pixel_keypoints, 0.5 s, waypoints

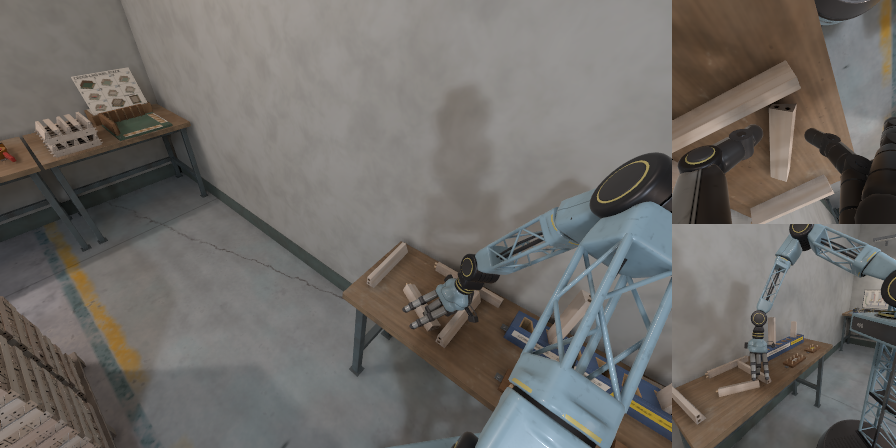R 366 318 1088, -19 68 71, -95 6 -31, 56, tips 0 -41 176, 30 125 157, 0 38 178, -30 124 157. Base. Camera 1021, 0 -77 -64

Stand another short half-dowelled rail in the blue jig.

R609612541605636536585642534t500500500i500499500m500500500r500500500 B500500500
